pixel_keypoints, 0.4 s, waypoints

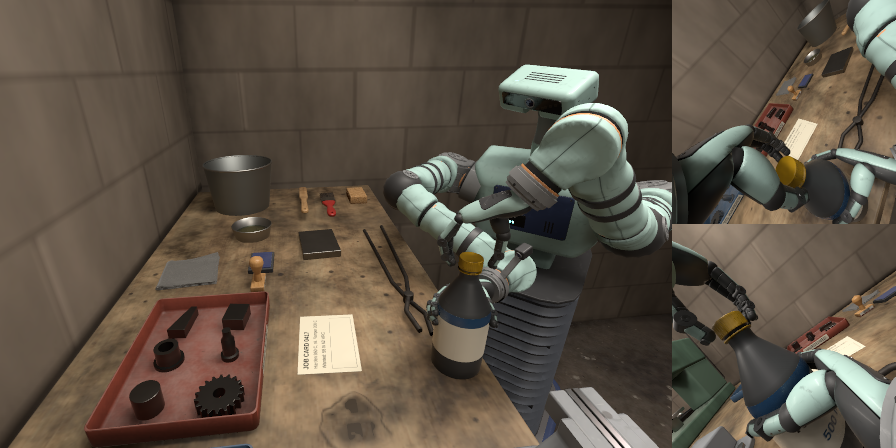R 200 150 558, -23 46 -86, -97 -10 21, 71, tips 20 0 105, 22 85 103, 7 83 106. L 201 52 527, 1 92 40, 97 10 -24, 45, tips 13 -12 105, 20 -70 106, 5 -69 105. Camera 455, -1 -92 -40

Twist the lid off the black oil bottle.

R621585507651658510601647505t496545494i495473502m498482498 L647435497652556501617550494t500493500i500510500m500509500
